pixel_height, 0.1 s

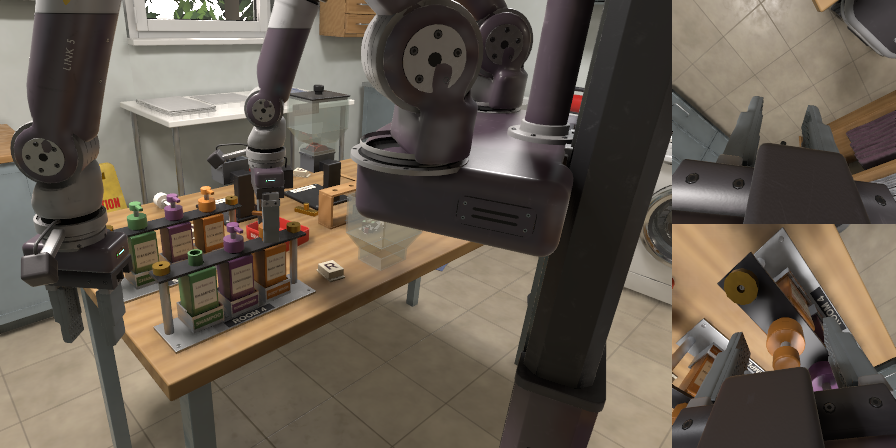R -116 372 826, 0 100 0, 26 0 -97, 75. L -279 356 475, -1 100 0, 100 1 -6, 41. Base. Camera 521, 1 40 92, 100 -3 0

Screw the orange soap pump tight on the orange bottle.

R267224152500470500505 L093329164 B500500500
